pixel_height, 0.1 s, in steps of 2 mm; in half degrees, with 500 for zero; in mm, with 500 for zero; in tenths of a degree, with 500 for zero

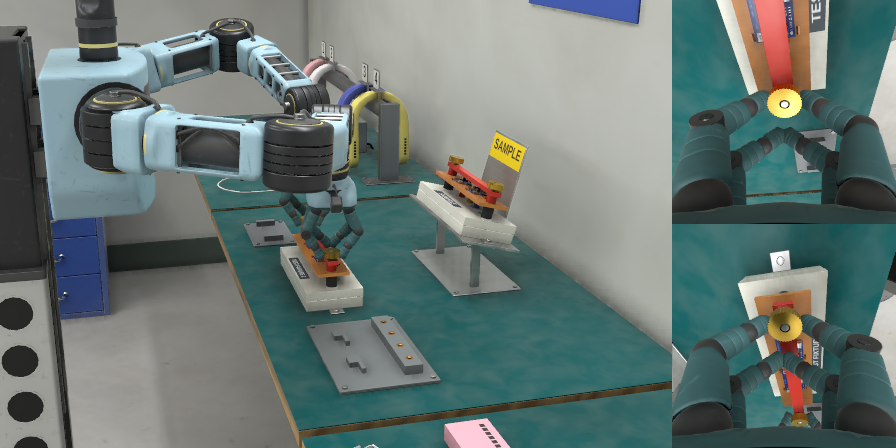R -11 538 1502, -1 100 10, -99 0 -12, 21, tips 18 -17 130, 19 20 131, -19 4 126, -19 -6 126. L -57 538 1687, -1 100 10, -100 0 -9, 21, tips 19 19 130, 19 -18 131, -19 -5 126, -19 5 126. Base. Camera 1436, 0 31 95, 100 0 0

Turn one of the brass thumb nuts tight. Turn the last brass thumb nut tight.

R331246449500514500485t501531483i499456469m500473478r500529479 L308214449500512500485t500467482i500544469m500528479r500472479 B500500500
